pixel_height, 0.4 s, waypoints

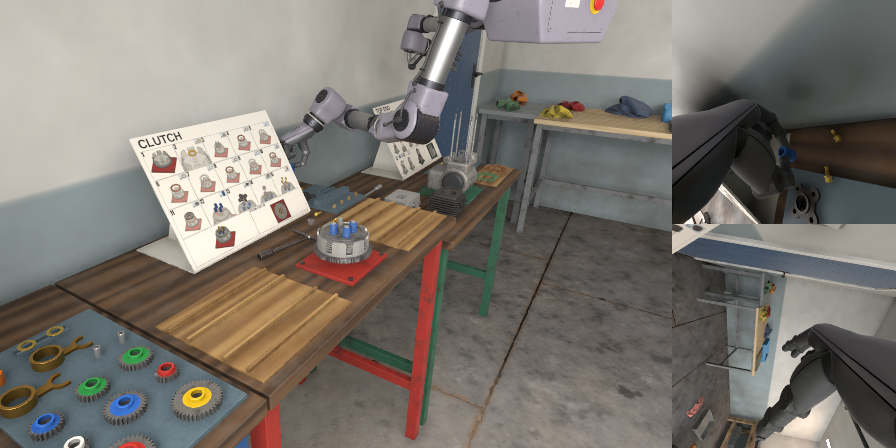R 479 153 1949, 88 45 -16, 25 -16 95, 96, tips 15 -12 123, 26 105 124, 5 106 125, -16 106 122, -40 102 103. L -127 407 1331, -3 99 -15, 100 5 8, 4, tips 15 -32 108, 22 -57 110, 5 -45 62, -12 -43 55, -28 -40 51. Base. Camera 492, 1 40 92, 100 -2 0

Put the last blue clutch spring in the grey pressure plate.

R454064338498499500500t500500500i500500500 L306143160510560519496t501492497i499508495m500500500r500501501l500500500 B500500500
